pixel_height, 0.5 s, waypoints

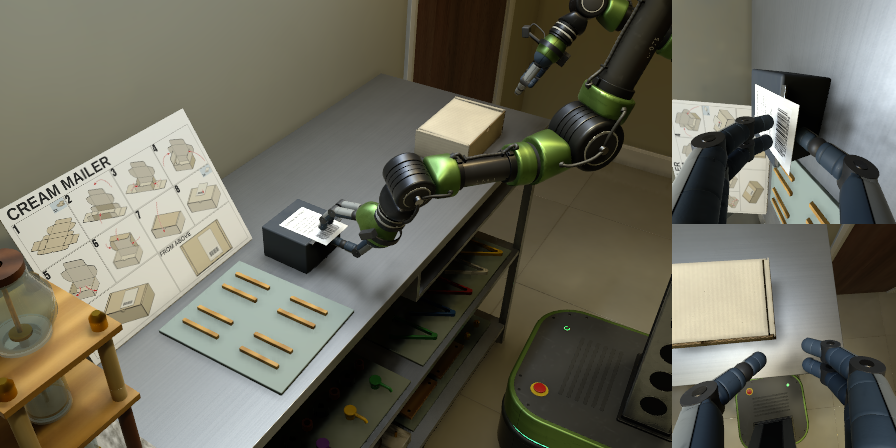R 463 744 1586, -32 90 31, 56 -8 82, 36, tips 0 -27 146, 12 26 147, -12 26 147. L -9 813 1076, -71 50 49, 42 87 -28, 22, tips 0 20 146, 12 -19 146, -12 -19 146. Base. Camera 891, 0 59 80, 100 0 0

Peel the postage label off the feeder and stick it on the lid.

R523083148500500500499t500500500i500500500m500500500 L332231079500500500488t500492500i500507500m500506500 B500500500
